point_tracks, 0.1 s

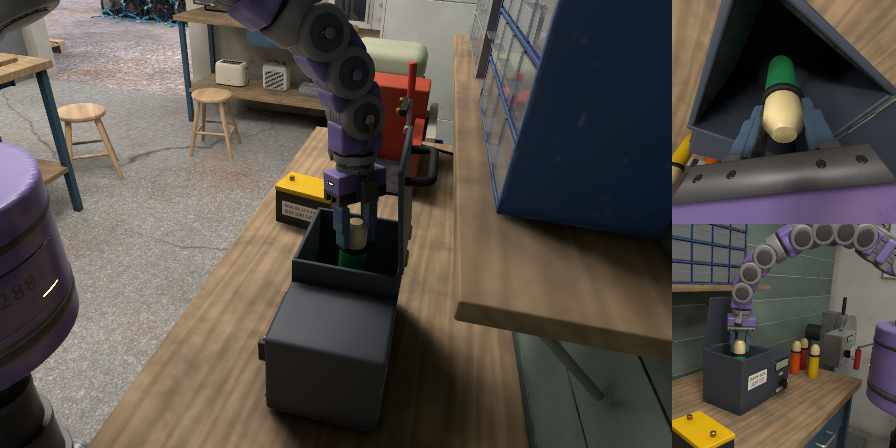R 34 21 812, 2 91 41, 84 -24 48, 43. Camera 1540, 6 -84 -54
0: (354.1, 169.5, 0.762)
1: (339.5, 239.7, 0.796)
2: (369.3, 230.5, 0.827)

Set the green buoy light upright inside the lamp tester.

0: (352.6, 191.7, 0.783)
1: (340.0, 258.6, 0.819)
2: (366.3, 249.8, 0.847)
